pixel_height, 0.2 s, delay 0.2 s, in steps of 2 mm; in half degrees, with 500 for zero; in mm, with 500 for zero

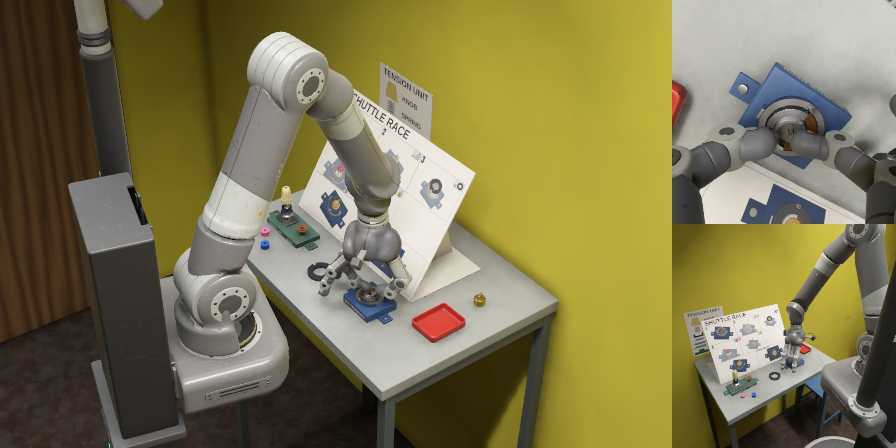R 70 1373 1621, 2 100 -1, -91 2 42, 10, tips 0 -18 158, 30 95 176, 0 15 160, -30 95 176. Camera 2263, 0 60 80, 100 0 0

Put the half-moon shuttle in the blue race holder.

R372293442500500500490t500507497i500500500m500490495r500500500
